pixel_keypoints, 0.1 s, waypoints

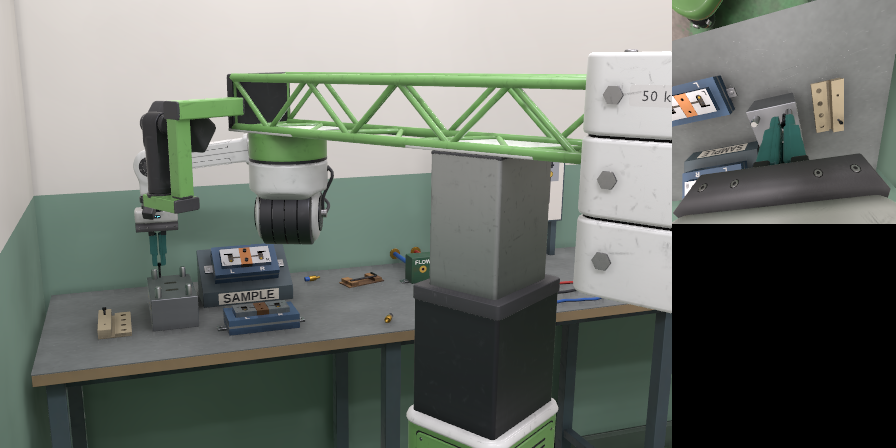R -414 83 1719, 1 97 22, -97 6 -25, 8. Base. Camera 1455, -1 -98 -22

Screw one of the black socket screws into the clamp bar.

R358478505364551506356553504 B500500500
